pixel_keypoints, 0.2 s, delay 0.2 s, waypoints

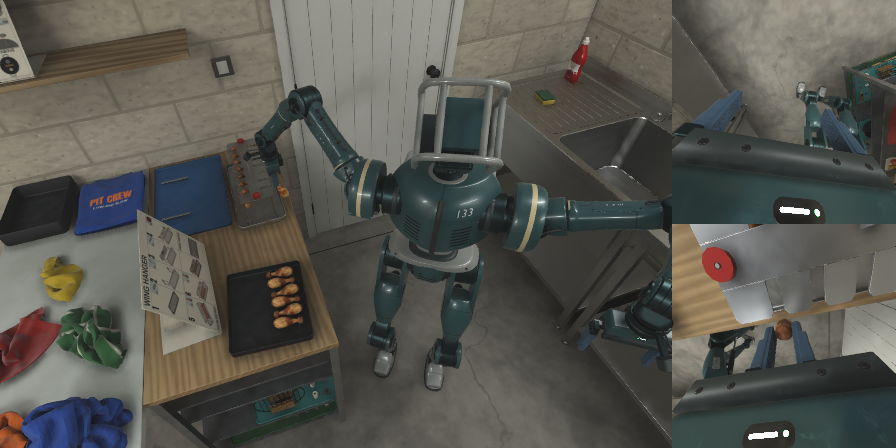R -244 -171 1563, 6 69 73, -32 -68 66, 23. L 592 272 831, 6 68 73, -95 -19 25, 110. Base. Camera 1998, -6 -68 -73

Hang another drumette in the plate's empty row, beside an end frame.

R423403495430442498428435493 L804648501 B500500500
